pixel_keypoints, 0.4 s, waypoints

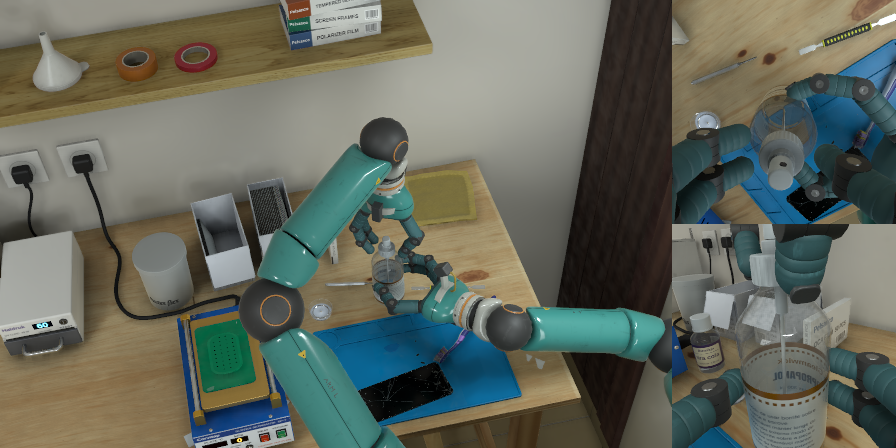R 97 92 1565, -75 -31 59, 63 -59 50, 46, tips 0 -31 145, 12 33 146, -12 32 146. L 86 37 1516, 6 68 73, 91 26 -32, 39, tips 0 28 145, 12 -29 147, -12 -27 146. Camera 1315, -7 -68 -73

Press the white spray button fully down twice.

R611614500546591503564563498t500532487i500474492m500475493 L548456500568540499533523501t500503500i500498500m500497500
